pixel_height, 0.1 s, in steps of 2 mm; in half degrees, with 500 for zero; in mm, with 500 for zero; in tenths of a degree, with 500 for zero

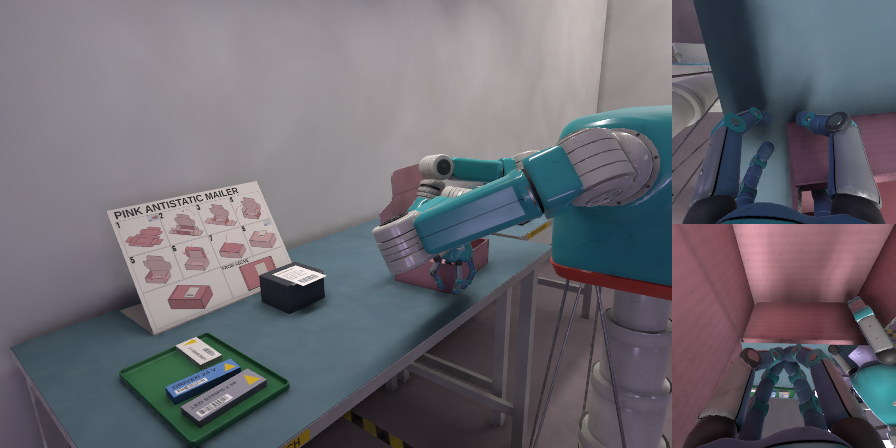R 183 378 1100, -31 90 -30, 13 -27 -95, 0, tips 0 -7 123, 7 0 123, 0 7 124, -7 0 124. L 264 456 1026, -3 100 7, -100 -3 -3, 38, tips 0 26 123, 26 0 123, 0 -26 123, -26 0 123. Base. Camera 1282, -1 27 96, 100 5 0

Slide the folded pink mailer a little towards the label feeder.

R414246452500500500499t500504498i495500498m500493496r507500496 L453270431500500500501i500500500m500500500r500500500 B500500500
